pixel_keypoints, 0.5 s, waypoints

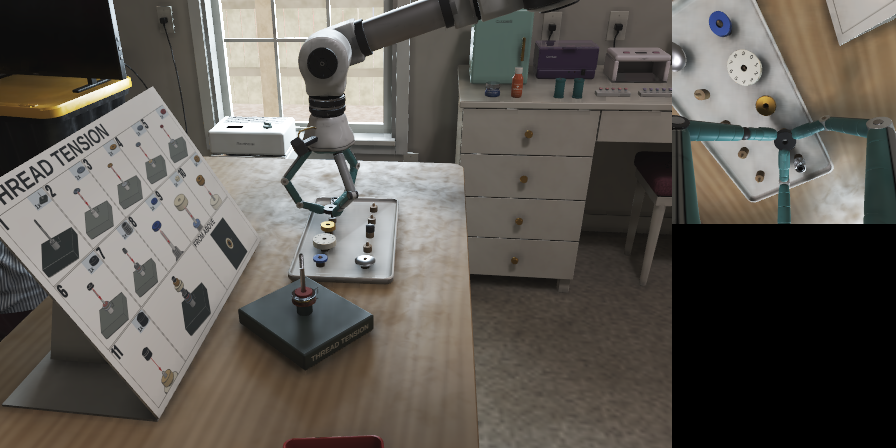R -7 -1 1099, 3 89 45, -44 -40 81, 21, tips 0 -16 166, 15 9 166, -15 9 166. Base. Camera 494, -3 -89 -45

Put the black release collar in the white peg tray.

R494408503499506509493497498t500507497i489495495m511494493 B500500500
